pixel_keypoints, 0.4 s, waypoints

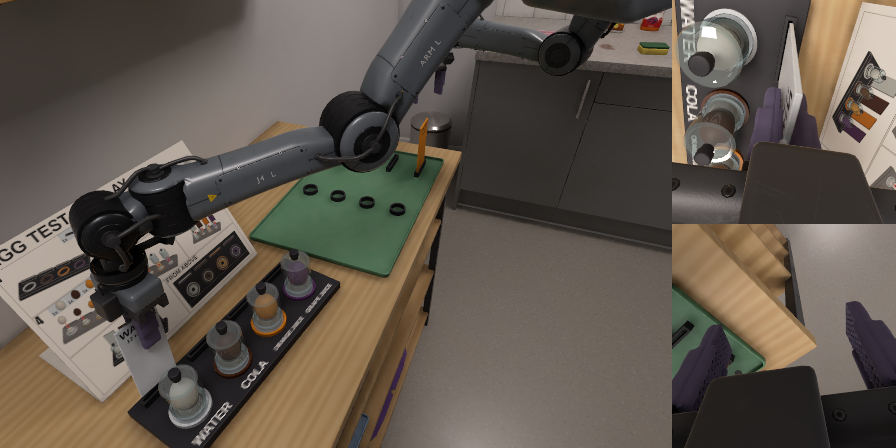R 277 -399 1314, 4 78 63, 81 -39 43, 94. L -291 171 657, 0 82 57, -85 -31 44, 7. Base. Camera 680, -4 -78 -63

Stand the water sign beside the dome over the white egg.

R592246500 L291582504308665501317672506 B500500500
